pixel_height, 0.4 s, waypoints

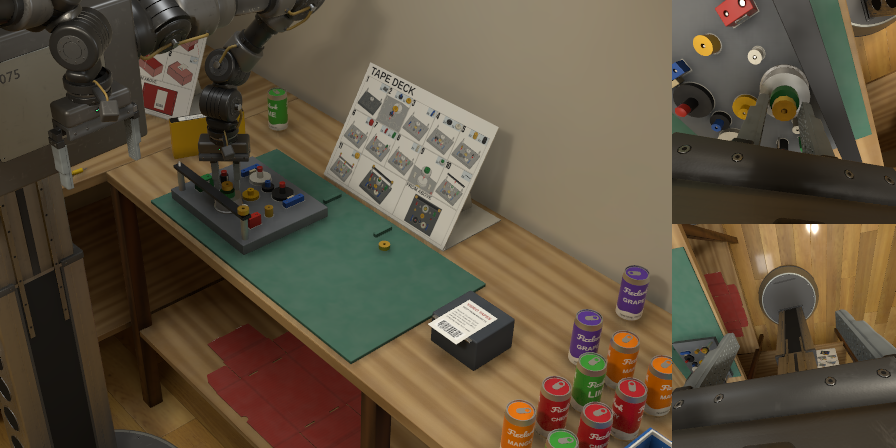R -361 801 1311, 0 100 0, -72 0 -70, 110. L -252 1235 1939, 0 100 0, -100 0 2, 34. Base. Camera 1335, 0 57 82, 100 0 0

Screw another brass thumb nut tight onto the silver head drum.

R100164534 L226183100500389500500 B500500500
